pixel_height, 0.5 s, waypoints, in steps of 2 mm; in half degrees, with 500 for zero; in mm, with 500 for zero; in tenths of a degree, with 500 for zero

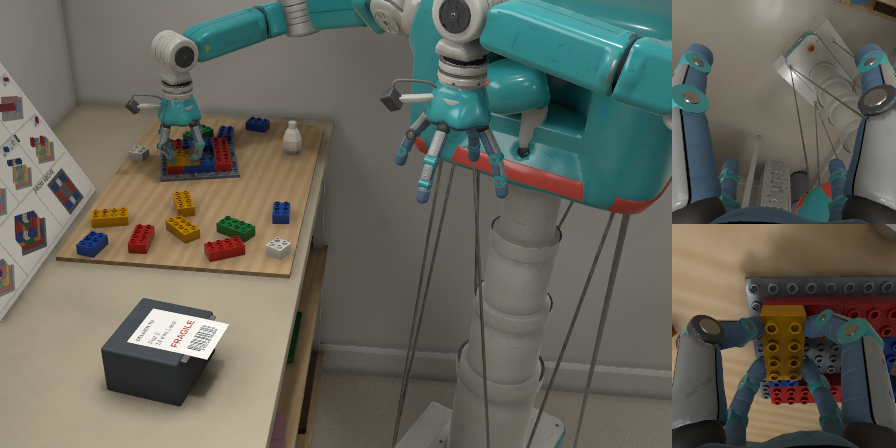R -287 687 1404, 0 100 1, 56 -1 83, 41, tips 0 -28 122, 27 0 122, 0 27 122, -28 0 122. L 165 452 892, 0 100 0, -83 0 56, 126, tips 0 73 123, 73 0 123, 0 -73 123, -73 0 123. Base. Camera 1541, 2 51 86, 100 -4 0

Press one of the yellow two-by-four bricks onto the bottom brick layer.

R181142440500500500506t500498499i502500501m500501501r499500500 L448172545500500500500 B500500500
